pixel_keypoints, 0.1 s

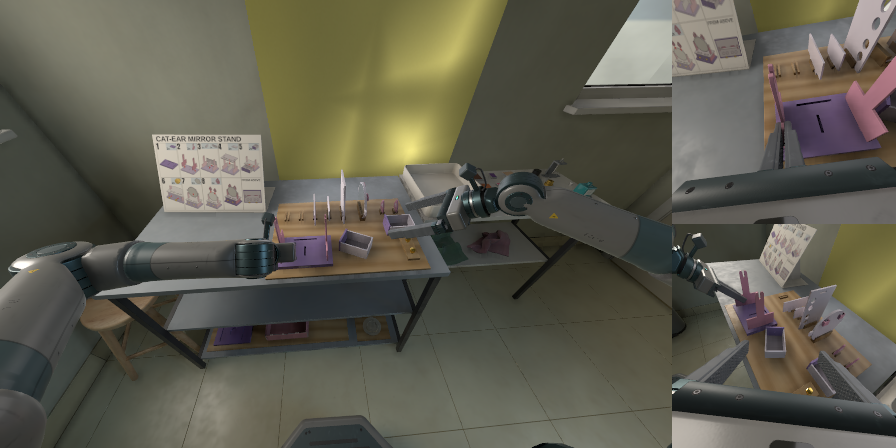R 187 -13 627, -67 18 72, 52 -57 63, 128. L -175 81 708, -5 5 100, 100 -5 6, 4. Base. Head -3 42. Camera 590, 0 -74 -67

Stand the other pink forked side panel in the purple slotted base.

R609477500556515500574471500 L435541501451536502437538500 B500500500 E501500
